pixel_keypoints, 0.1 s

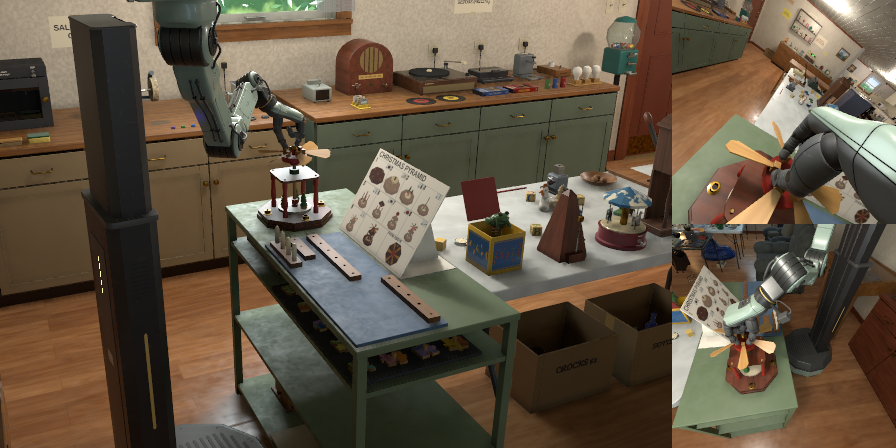R -152 -272 2532, 7 89 45, 93 -21 29, 9, tips 19 36 149, 21 76 150, 8 52 85, -13 48 78. Base. Camera 1772, 1 -92 -38

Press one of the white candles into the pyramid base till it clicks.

R450320495448372493459369495t500498500i500502500m499500502r500500501 B500500500
